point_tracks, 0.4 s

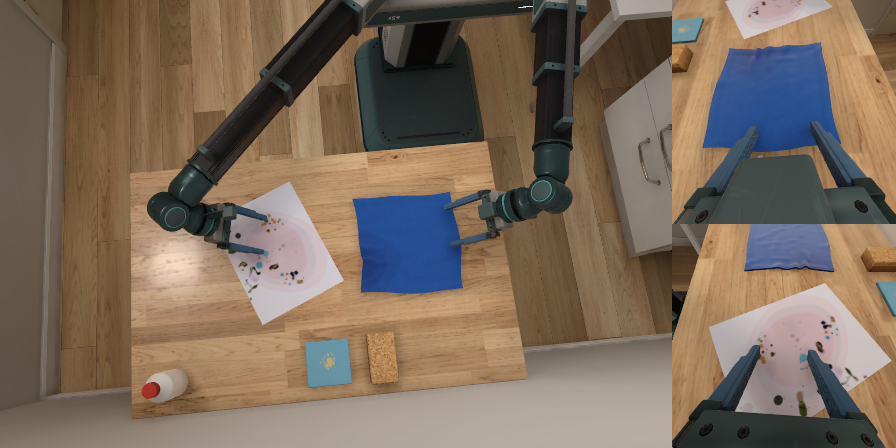R -177 24 1146, 64 20 74, -6 97 -22, 69. L 273 2 1152, -63 25 74, -13 -97 21, 77. Camera 1172, 0 -21 -98
0: (216.4, 222.7, 1.057)
1: (260.4, 214.6, 1.156)
2: (256.8, 252.2, 1.137)
10: (496.9, 210.2, 1.064)
11: (448.4, 204.0, 1.163)
12: (455.9, 244.1, 1.142)

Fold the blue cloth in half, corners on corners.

0: (255.1, 210.2, 1.060)
1: (296.2, 205.0, 1.154)
2: (295.3, 234.5, 1.139)
10: (492.2, 190.8, 1.073)
11: (445.8, 190.4, 1.170)
12: (450.8, 220.3, 1.154)
